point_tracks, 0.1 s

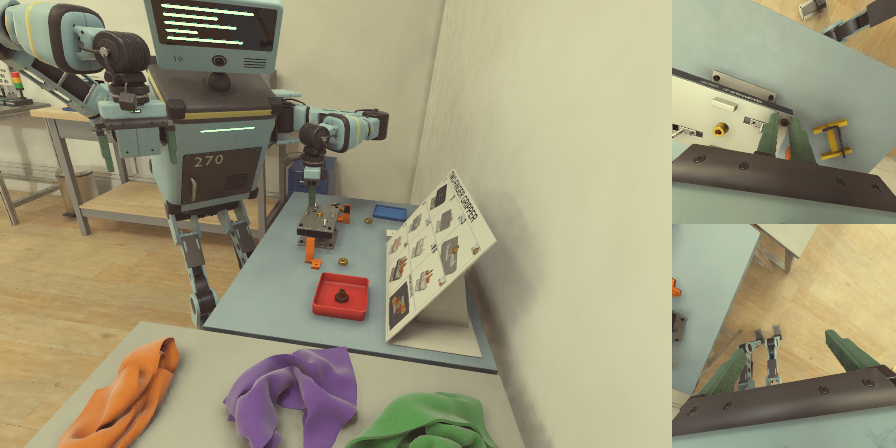R -410 -133 738, -6 89 44, -79 23 -57, 110. L -78 -75 1124, -7 89 44, 0 -44 90, 16. Base. Camera 531, 7 -89 -45
0: (131.0, 101.1, 0.685)
1: (174.2, 156.8, 0.775)
2: (106.4, 164.4, 0.701)
10: (312.3, 163.9, 1.071)
11: (311.3, 197.7, 1.141)
12: (310.6, 202.0, 1.108)
base: (0.000, 0.000, 0.000)

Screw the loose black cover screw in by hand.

0: (130.9, 101.1, 0.685)
1: (174.2, 156.8, 0.775)
2: (106.3, 164.4, 0.701)
10: (312.3, 163.6, 1.071)
11: (308.5, 197.5, 1.138)
12: (313.4, 201.6, 1.110)
